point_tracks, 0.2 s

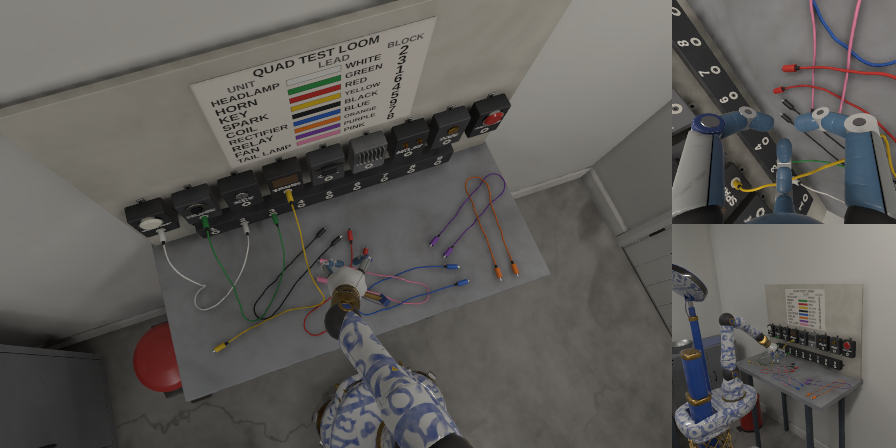R 33 103 1131, 8 -35 93, -75 60 29, 26, tips 0 -21 133, 18 11 133, -18 11 132. Base. Camera 1225, 0 -32 -95
0: (345.7, 288.1, 1.019)
1: (355.4, 259.2, 1.124)
2: (341.3, 269.9, 1.138)
3: (0.000, -0.021, 0.133)
4: (0.018, 0.011, 0.133)
5: (-0.018, 0.011, 0.132)
base: (0.000, 0.000, 0.000)

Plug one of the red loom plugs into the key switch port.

0: (349.0, 287.0, 1.030)
1: (357.7, 257.6, 1.134)
2: (345.9, 270.2, 1.149)
5: (-0.018, 0.011, 0.133)
